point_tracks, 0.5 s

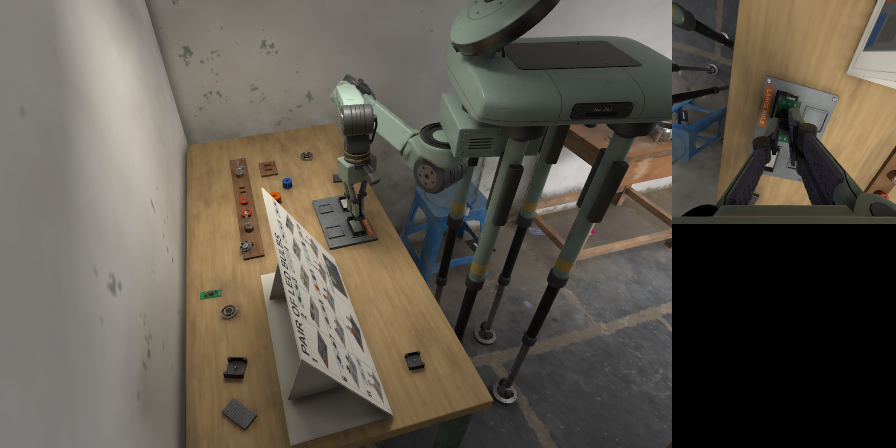R 55 -48 1099, 3 76 65, -86 35 -37, 11. Base. Camera 1657, -3 -76 -65
0: (355.9, 166.0, 1.021)
1: (360.8, 202.7, 1.105)
2: (350.9, 206.6, 1.093)
base: (0.000, 0.000, 0.000)

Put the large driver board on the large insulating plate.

0: (355.1, 168.2, 1.031)
1: (359.6, 204.4, 1.114)
2: (350.7, 207.9, 1.104)
